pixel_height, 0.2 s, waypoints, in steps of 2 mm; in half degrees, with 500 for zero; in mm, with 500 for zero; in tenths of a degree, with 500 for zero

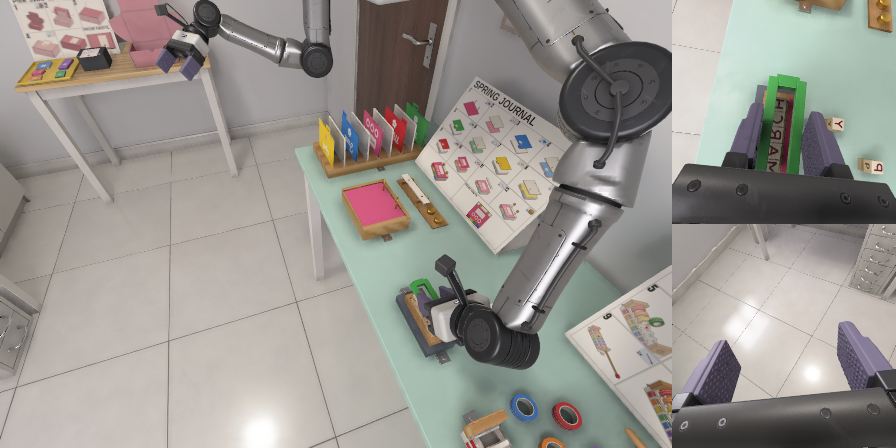R -451 350 924, -47 50 -73, -84 1 55, 94. L 185 556 318, -24 64 73, 95 0 32, 39. Base. Camera 1431, -1 73 68, 100 1 0

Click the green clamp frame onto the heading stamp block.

R174068541 L431300436500499500461 B500500500
